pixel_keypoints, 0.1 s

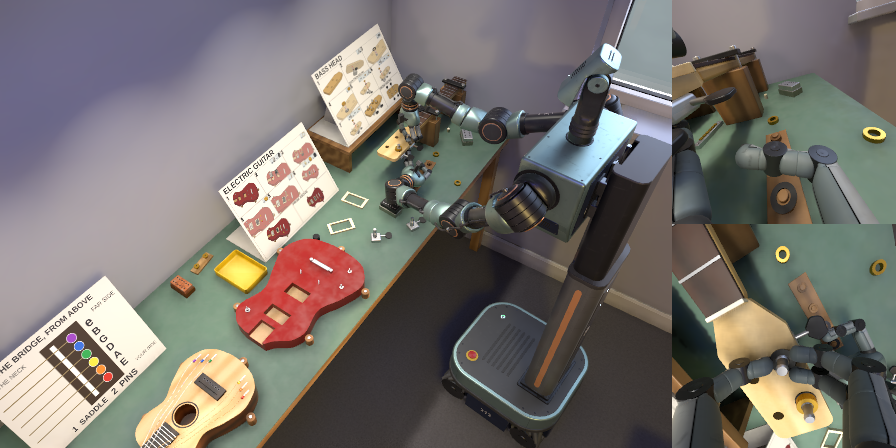R 270 -317 2083, 6 65 76, 50 64 -58, 15, tips 0 -19 130, 12 13 131, -12 12 130. L 348 -225 2108, 60 -48 64, 74 63 -23, 55, tips 0 -28 107, 12 -101 131, -12 -100 131. Base. Camera 1497, -6 -67 -74

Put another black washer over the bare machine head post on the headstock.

R572335501569370499572375503t500503498i500498499m500497498 L574430500599420499582399500t500500500i500494494m500500500 B500500500
